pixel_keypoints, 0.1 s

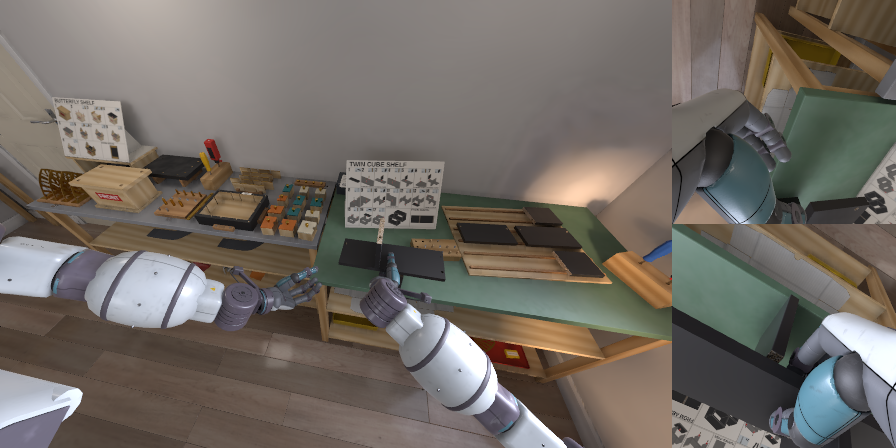R 181 123 752, 24 -67 71, -1 73 69, 9, tips 20 43 153, 30 71 154, 6 73 154. L -73 173 720, 80 -42 43, 0 -71 -70, 50, tips 21 -23 153, 30 -93 154, 6 -93 155. Base. Camera 753, 0 -71 -71

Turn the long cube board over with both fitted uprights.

R550600500553551505552556496t505533487i499478490m501487494 L445608505478569509479584499t500495500i500503500m500504500 B500500500
